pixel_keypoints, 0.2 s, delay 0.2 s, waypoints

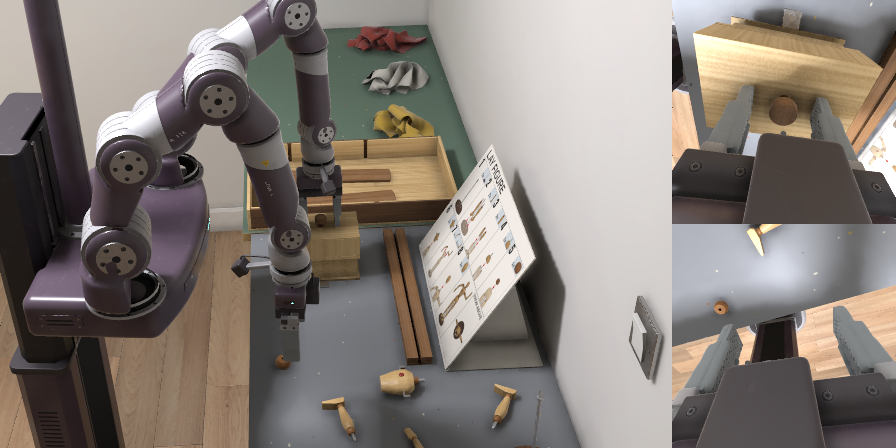R -72 191 1705, 1 83 56, -5 56 -83, 94. L -33 -9 2135, 2 83 55, 100 -5 4, 60. Base. Camera 2114, -2 -83 -56

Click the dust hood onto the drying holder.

R455580500460632500455696500 L477384484502456484456460484 B500499500
